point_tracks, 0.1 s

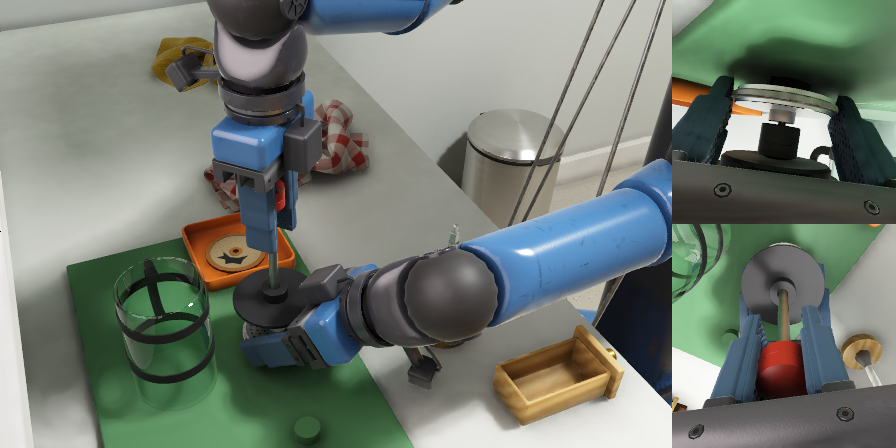R -59 2 678, 0 79 61, 41 -56 72, 27. L -58 105 756, -68 21 70, -53 52 -67, 70. Base. Camera 579, 1 -79 -62
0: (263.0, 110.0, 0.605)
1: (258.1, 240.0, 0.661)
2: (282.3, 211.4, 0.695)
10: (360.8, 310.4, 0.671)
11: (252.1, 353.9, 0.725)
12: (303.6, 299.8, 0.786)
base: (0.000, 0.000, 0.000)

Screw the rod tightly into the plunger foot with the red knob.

0: (263.2, 110.3, 0.605)
1: (253.2, 233.6, 0.669)
2: (287.2, 217.8, 0.688)
10: (360.8, 312.2, 0.673)
11: (254.5, 354.2, 0.729)
12: (302.4, 303.6, 0.786)
